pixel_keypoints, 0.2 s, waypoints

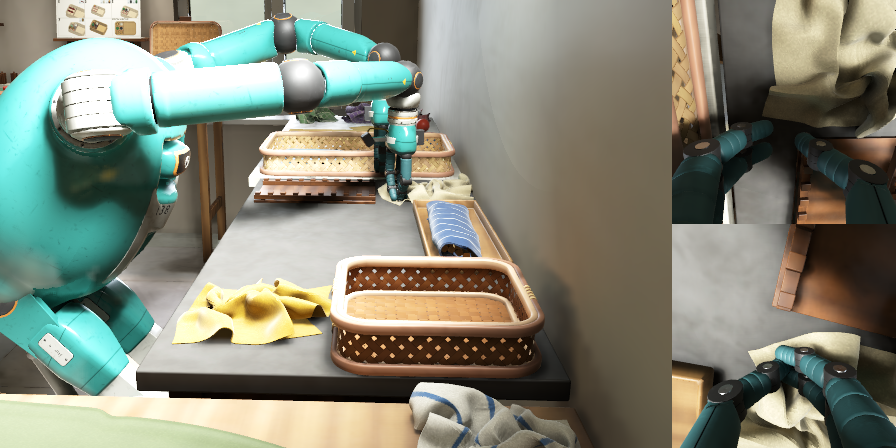R 131 -62 1581, -1 95 31, -26 -31 92, 0, tips 0 -1 146, 12 0 146, -12 3 147. L 105 -130 1720, 0 99 17, -5 17 -98, 20, tips 0 19 145, 12 -18 146, -12 -18 146. Base. Camera 391, 0 -96 -27

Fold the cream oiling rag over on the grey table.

R564367499564455500560451500t500516490i500487493m500487494 L550333496549416497549412501t500503500i500497500m500498500 B500501500
